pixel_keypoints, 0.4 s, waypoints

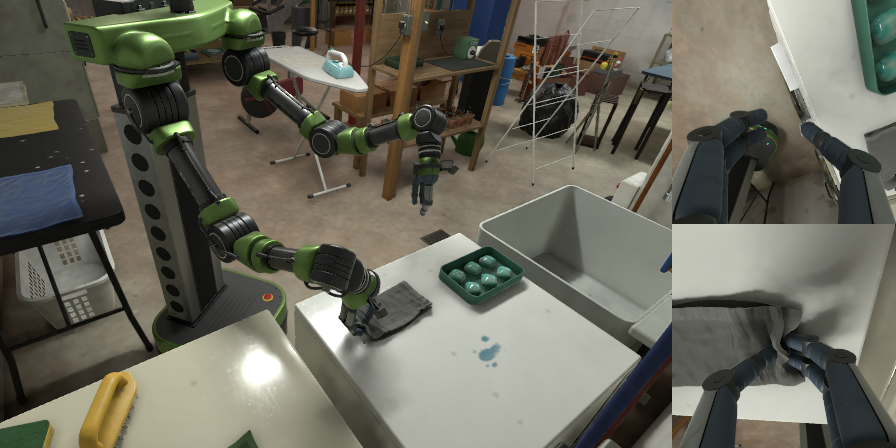R 55 231 934, 1 79 62, -80 38 -46, 7, tips 0 -14 145, 12 10 148, -12 9 148. L 245 -55 1166, -5 82 58, 5 58 -81, 37, tips 0 28 145, 12 -26 146, -12 -26 146. Camera 744, 5 -82 -58

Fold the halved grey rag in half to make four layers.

R528581492529632491522639495t500521490i500482491m500482491 L591415501587480497581461503t500500500i500500500m500500500
